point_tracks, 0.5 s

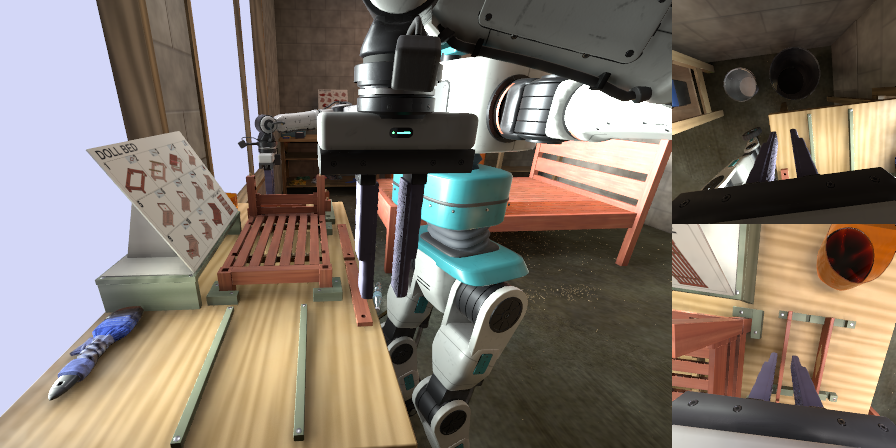R -241 -98 1151, 0 93 36, -6 -36 93, 26. L 49 61 322, -1 93 36, -100 3 -9, 24. Base. Camera 425, 1 -93 -36
0: (267.6, 164.0, 1.108)
1: (269.2, 198.2, 1.129)
2: (270.8, 194.8, 1.172)
10: (389.8, 165.8, 0.279)
11: (360.9, 282.3, 0.320)
12: (402.4, 280.5, 0.324)
base: (0.000, 0.000, 0.000)

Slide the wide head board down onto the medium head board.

0: (268.3, 172.8, 1.119)
1: (269.9, 206.4, 1.141)
2: (271.3, 202.8, 1.183)
10: (389.8, 165.8, 0.279)
11: (360.9, 282.3, 0.320)
12: (402.4, 280.4, 0.324)
